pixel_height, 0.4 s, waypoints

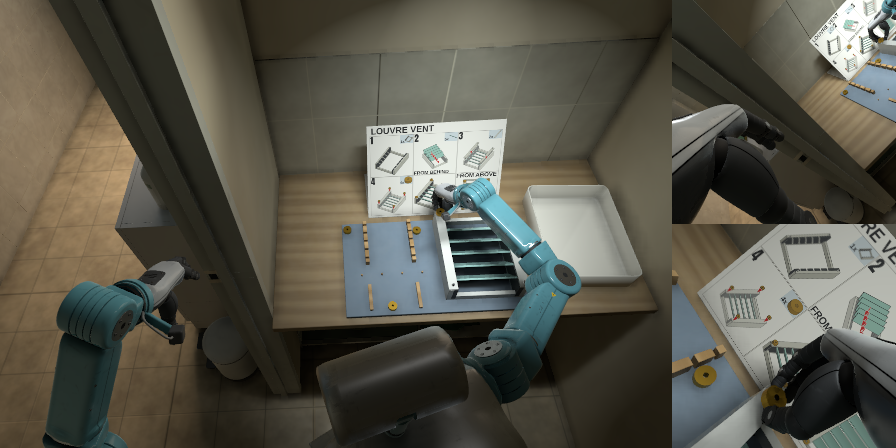R 277 1122 823, 0 100 0, -36 0 93, 17, tips 15 31 124, 22 64 125, 4 60 125. L -290 707 331, 0 100 0, -8 0 -100, 96, tips 15 12 123, 21 -106 124, 4 -106 125. Base. Camera 1216, -3 82 57, 100 4 0

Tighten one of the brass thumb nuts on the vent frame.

R440210094499567500484t504530488i499479492m501492496 L182304509 B500500500
